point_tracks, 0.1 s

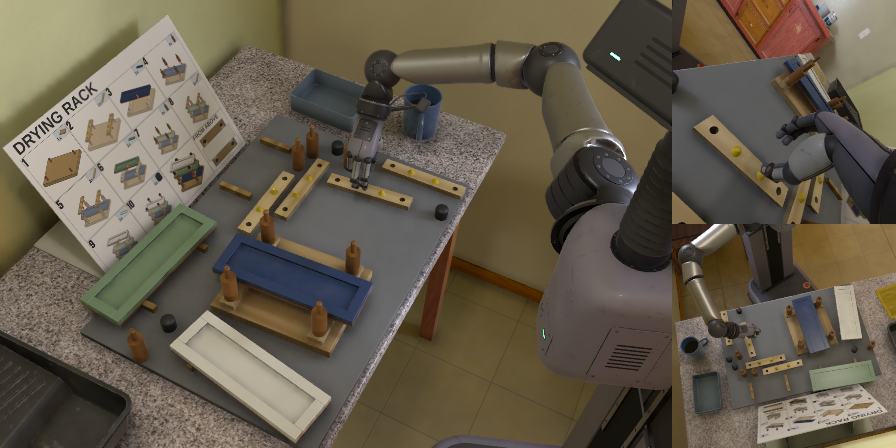R 57 -92 1382, -1 66 75, -39 69 -61, 37, tips 12 14 104, 19 64 106, 5 64 105, -8 34 55. Base. Camera 1055, 1 -66 -75
0: (368.2, 126.6, 1.292)
1: (370.5, 165.0, 1.400)
2: (359.7, 184.5, 1.365)
3: (0.012, 0.014, 0.104)
4: (0.019, 0.064, 0.106)
5: (0.005, 0.064, 0.105)
6: (-0.008, 0.034, 0.055)
base: (0.000, 0.000, 0.000)

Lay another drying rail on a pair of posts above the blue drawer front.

0: (372.7, 131.8, 1.317)
1: (375.0, 169.0, 1.425)
2: (364.4, 188.4, 1.390)
